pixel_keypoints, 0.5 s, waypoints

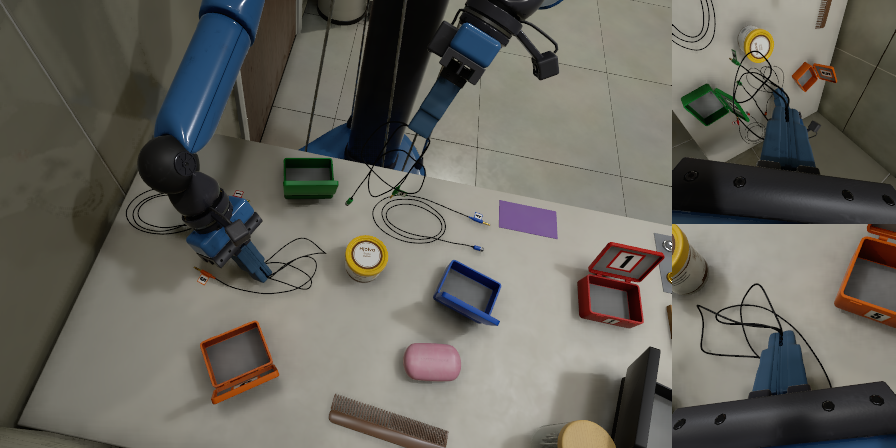R -122 75 716, 42 68 60, -56 72 -42, 2. L 111 -128 578, -48 77 42, -23 35 -91, 2. Base. Camera 714, 8 -46 -89

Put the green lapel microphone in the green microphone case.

R391501508432566518422584516 L642220501584353497585348504 B500500500
